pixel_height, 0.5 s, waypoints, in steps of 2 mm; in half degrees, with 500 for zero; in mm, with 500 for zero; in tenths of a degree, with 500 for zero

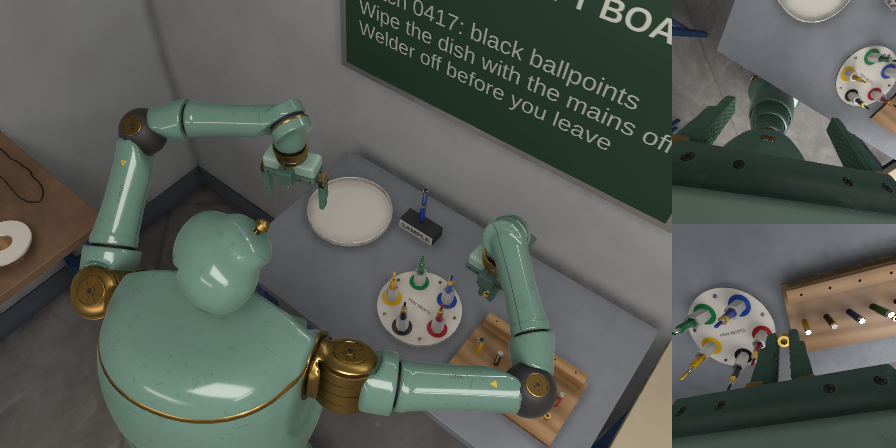R 301 1140 683, 0 100 0, 75 0 -66, 13. L -111 965 824, 0 100 0, 93 0 -36, 110. Base. Camera 2166, -2 79 61, 100 3 0

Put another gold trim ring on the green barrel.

R431253504500500500487 L296194600500500500500 B500500500
